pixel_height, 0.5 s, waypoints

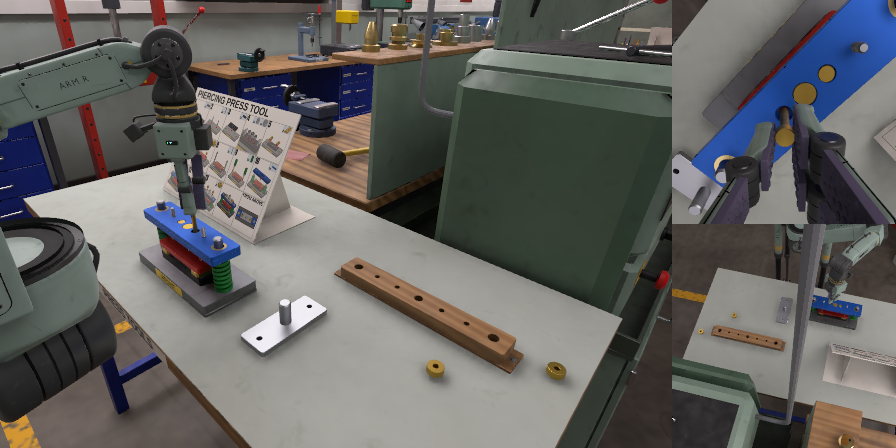R -247 317 664, 0 100 0, -2 0 100, 12. Base. Camera 485, 1 47 88, 100 -2 0

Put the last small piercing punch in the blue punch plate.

R191205161500500501489
